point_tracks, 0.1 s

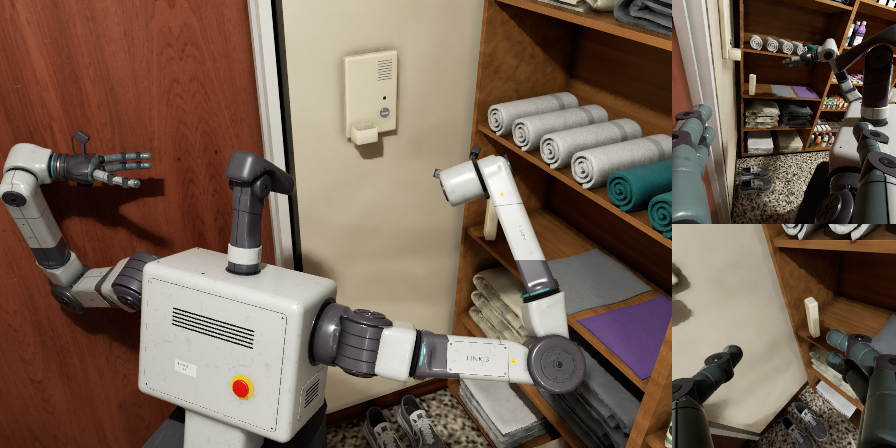R 304 -101 1374, 24 -10 97, 93 32 -20, 78, tips 0 -48 145, 12 47 147, -12 47 147. L -438 -117 1287, 99 4 16, 13 42 -90, 126, tips 0 75 145, 12 -74 147, -12 -74 147. Camera 981, -3 -85 -53
0: (461.6, 181.8, 1.258)
1: (443.1, 174.1, 1.383)
2: (483.2, 186.9, 1.364)
3: (0.000, -0.048, 0.145)
4: (0.012, 0.047, 0.147)
5: (-0.012, 0.047, 0.147)
10: (81.5, 167.2, 1.268)
11: (132.1, 182.2, 1.221)
12: (144.0, 159.7, 1.352)
13: (0.000, 0.075, 0.145)
14: (0.012, -0.074, 0.147)
15: (-0.012, -0.074, 0.147)

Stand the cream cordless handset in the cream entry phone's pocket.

0: (461.3, 181.3, 1.256)
1: (442.9, 173.4, 1.382)
2: (483.0, 186.2, 1.362)
4: (0.012, 0.047, 0.146)
5: (-0.012, 0.047, 0.146)
10: (81.0, 167.7, 1.267)
11: (131.8, 182.6, 1.221)
12: (143.5, 159.9, 1.352)
